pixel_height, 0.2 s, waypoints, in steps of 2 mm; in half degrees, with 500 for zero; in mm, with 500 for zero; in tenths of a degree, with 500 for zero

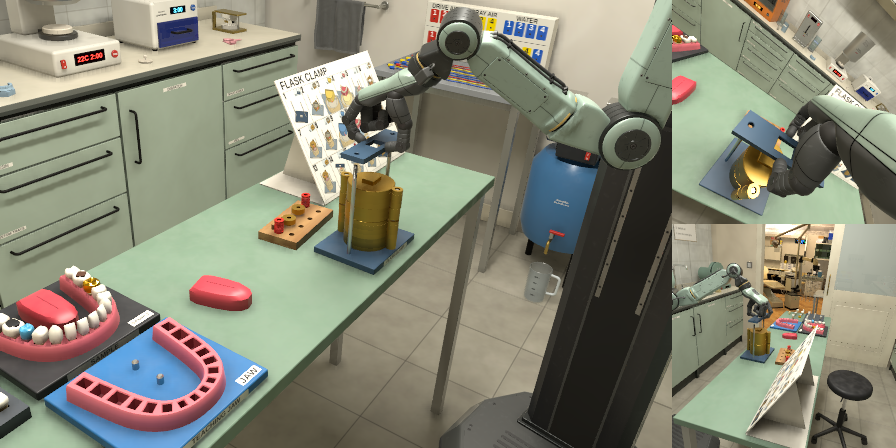R 100 423 1084, -2 100 -3, -84 0 54, 26, tips 22 25 129, 22 86 131, 8 54 76, -14 52 68. Base. Camera 1489, 3 48 88, 100 -6 0

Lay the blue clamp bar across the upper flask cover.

R374149532499500499485t501518494i503483493m500500500r500500500 B500500500
